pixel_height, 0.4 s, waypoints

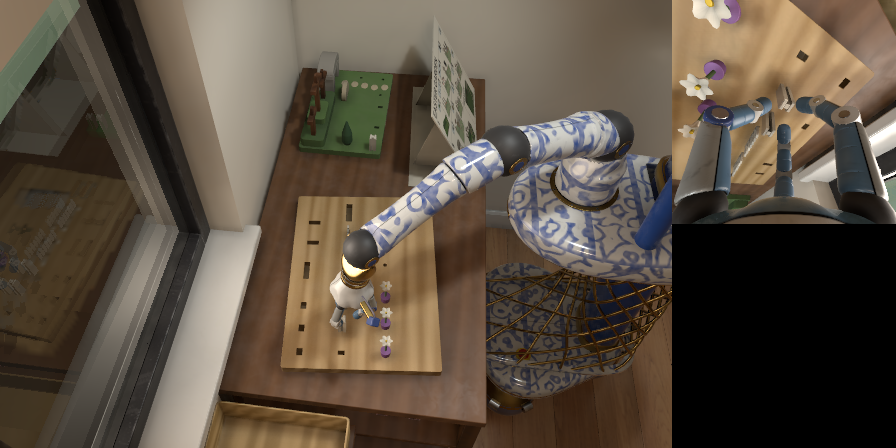R -21 1198 666, -15 99 1, -99 -15 5, 33, tips 0 -25 147, 21 12 147, -21 12 147. Base. Camera 1299, -3 79 61, 100 4 0

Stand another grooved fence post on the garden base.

R345320061500499499501t500500500i500499500m500500500 B500500500
